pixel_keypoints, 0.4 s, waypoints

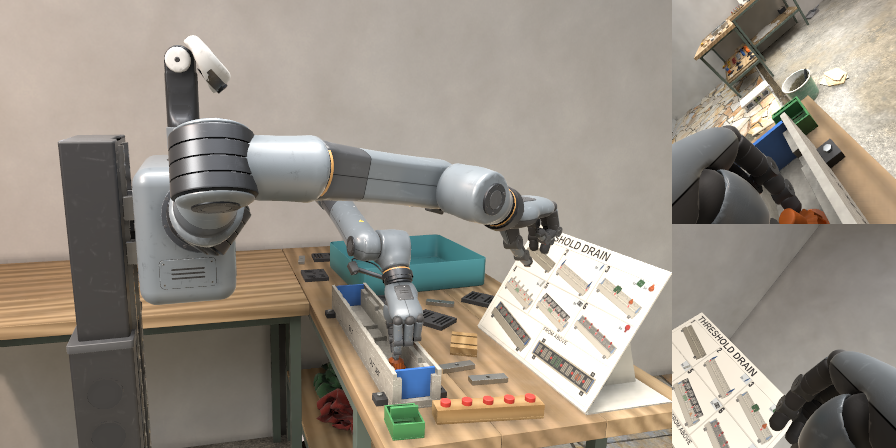R 319 44 909, 38 78 50, 67 -60 43, 19, tips 17 29 124, 25 65 125, 6 64 124, -13 40 67. L 127 259 1144, 0 98 19, -21 -19 96, 3, tips 19 -31 123, 24 -56 125, 6 -45 63, -14 -43 56. Base. Camera 565, 0 -98 -21

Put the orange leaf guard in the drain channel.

R677450500686551499701527501t500500500i500499500m500499500r500500500 L563604500560685497562690502t502484495i499515494m500500500r500500500 B500500500
